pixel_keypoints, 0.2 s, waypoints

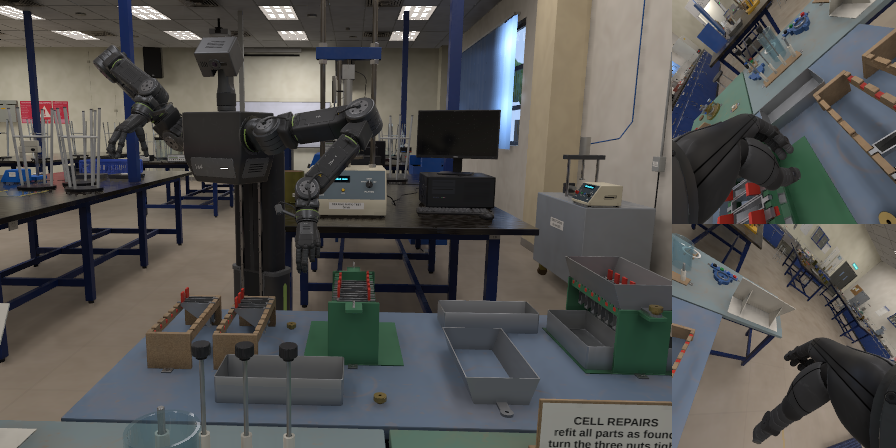R -584 -199 1520, -1 99 17, -54 14 -83, 81, tips 13 -10 103, 18 89 104, 3 90 105, -11 90 102, -24 88 86. L -88 112 1397, -1 95 31, -5 -31 95, 19, tips 13 -23 105, 20 -55 106, 6 -55 106, -8 -33 55, -18 -33 50. Base. Camera 562, 1 -99 -17

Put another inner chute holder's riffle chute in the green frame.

R294331500311394500281396500 L440503502448564499440572502t500500500i500500500m500500500r500500499l500500500 B500500500
